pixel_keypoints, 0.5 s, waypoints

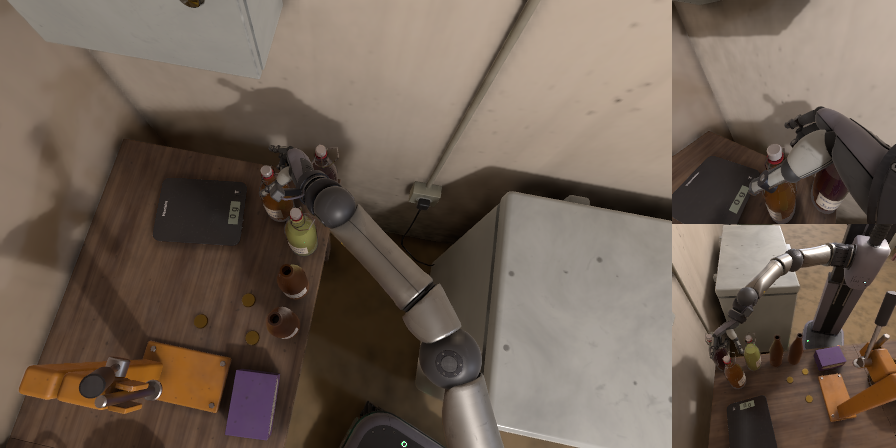R -132 -108 836, -76 9 64, 13 -95 28, 59, tips 12 -10 103, 13 86 105, 6 37 62, -8 34 56. Camera 1037, 0 -28 -96

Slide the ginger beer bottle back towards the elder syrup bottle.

R527433442472479445479417449t500500500i500503498m500500500r500500500
